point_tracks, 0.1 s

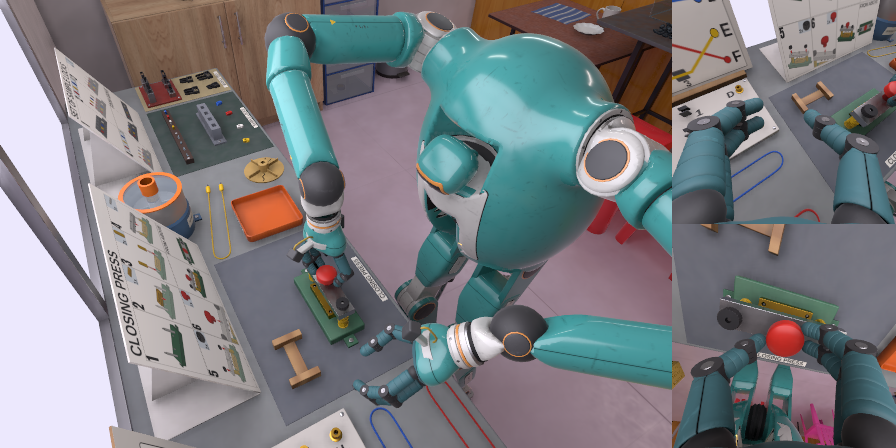R -18 97 881, 2 69 73, -73 -48 48, 39, tips 0 -29 146, 12 27 146, -12 28 147. L 50 224 688, -80 35 48, 10 -71 70, 45, tips 0 31 146, 12 -31 147, -12 -30 147. Base. Camera 809, -1 -70 -71
0: (323.7, 231.2, 0.794)
1: (337.0, 279.9, 0.867)
2: (315.6, 264.0, 0.895)
3: (0.000, -0.029, 0.146)
4: (0.012, 0.027, 0.146)
5: (-0.012, 0.028, 0.147)
10: (437.5, 350.6, 0.630)
11: (368.0, 348.3, 0.710)
12: (365.7, 387.2, 0.665)
13: (0.000, 0.031, 0.146)
14: (0.012, -0.031, 0.147)
15: (-0.012, -0.030, 0.147)
base: (0.000, 0.000, 0.000)

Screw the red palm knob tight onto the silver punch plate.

0: (323.5, 231.1, 0.794)
1: (341.4, 276.5, 0.872)
2: (310.9, 267.3, 0.890)
3: (0.000, -0.032, 0.146)
4: (0.012, 0.031, 0.146)
5: (-0.012, 0.031, 0.147)
10: (437.7, 350.6, 0.630)
11: (368.1, 348.2, 0.710)
12: (365.8, 387.1, 0.665)
